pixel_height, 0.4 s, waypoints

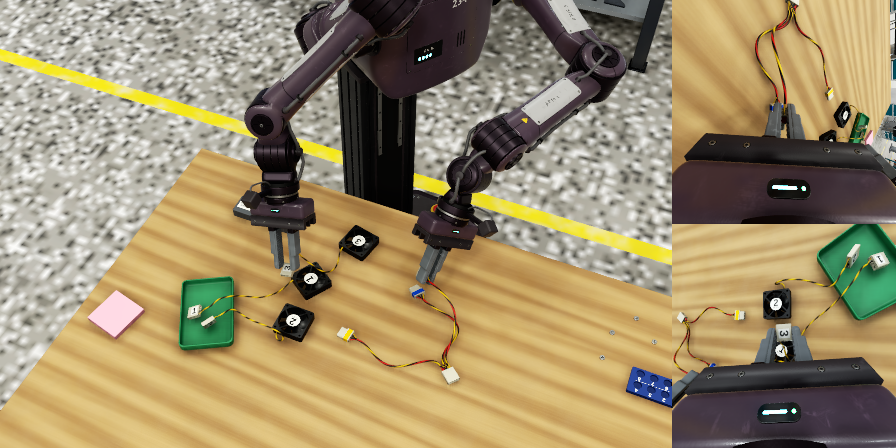R -151 1218 903, 2 84 -55, -91 25 34, 22. L 105 1259 890, -38 77 -51, -78 -56 -28, 7. Camera 1308, -4 78 63, 100 5 0

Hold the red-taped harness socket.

R255268081503534511478 L432275045484502471493
